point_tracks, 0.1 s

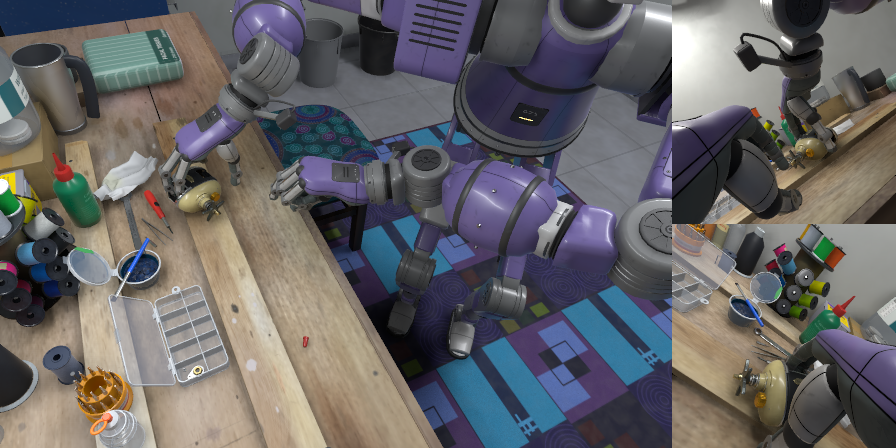R -213 -65 747, -15 66 74, -88 24 -40, 80, tips 15 0 125, 24 91 126, 7 99 125, -10 40 66. L -78 -39 718, -68 42 60, 73 39 56, 14, tips 15 -26 124, 15 -68 125, 6 -43 74, -10 -40 66. Camera 579, 6 -65 -75
0: (201.6, 124.4, 0.659)
1: (235.5, 177.7, 0.767)
2: (175.3, 190.3, 0.727)
3: (0.015, 0.000, 0.125)
4: (0.024, 0.091, 0.126)
5: (0.007, 0.099, 0.125)
6: (-0.010, 0.040, 0.066)
10: (337.6, 160.7, 0.647)
11: (294.1, 203.0, 0.728)
12: (277.3, 194.2, 0.709)
13: (0.015, -0.026, 0.124)
14: (0.015, -0.068, 0.125)
15: (0.006, -0.043, 0.074)
16: (-0.010, -0.040, 0.066)

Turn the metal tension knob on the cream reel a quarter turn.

0: (200.9, 120.4, 0.654)
1: (235.4, 174.6, 0.762)
2: (174.0, 187.2, 0.722)
4: (0.022, 0.095, 0.125)
5: (0.008, 0.098, 0.125)
6: (-0.010, 0.041, 0.065)
10: (337.7, 160.7, 0.647)
11: (294.2, 203.0, 0.728)
12: (277.4, 194.2, 0.709)
13: (0.015, -0.027, 0.124)
14: (0.015, -0.067, 0.125)
